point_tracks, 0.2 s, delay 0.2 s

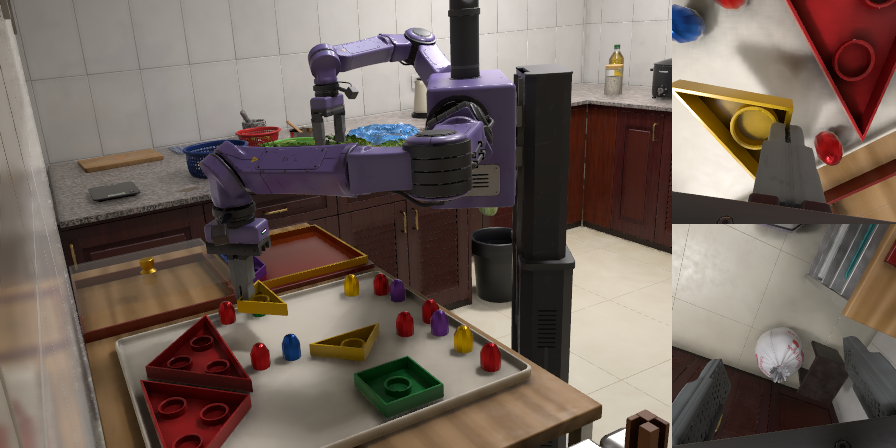R -14 -222 1673, 8 95 31, -51 30 -81, 94. L -155 112 1052, 7 95 31, -96 -2 30, 2. Base. Camera 502, -8 -95 -31
0: (326.0, 95.7, 1.637)
1: (340.2, 136.6, 1.719)
2: (318.5, 144.9, 1.627)
10: (234.9, 222.2, 1.015)
11: (237.7, 288.9, 1.055)
12: (249.6, 289.6, 1.049)
base: (0.000, 0.000, 0.000)

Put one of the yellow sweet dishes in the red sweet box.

0: (326.1, 95.8, 1.637)
1: (340.3, 136.7, 1.720)
2: (318.6, 145.0, 1.628)
10: (247.0, 202.7, 1.098)
11: (249.4, 265.9, 1.135)
12: (260.4, 265.0, 1.135)
